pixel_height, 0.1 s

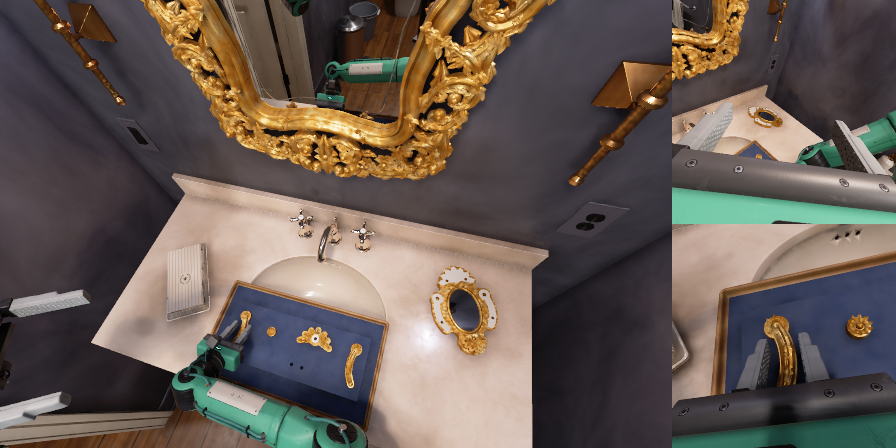R -345 905 191, 24 60 76, 95 1 -31, 33. L -338 353 59, 94 22 28, 31 -14 -94, 110. Camera 947, -7 86 50, 100 8 0

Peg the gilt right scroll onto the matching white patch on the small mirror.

R241327036500500500500 L065344594500500500500
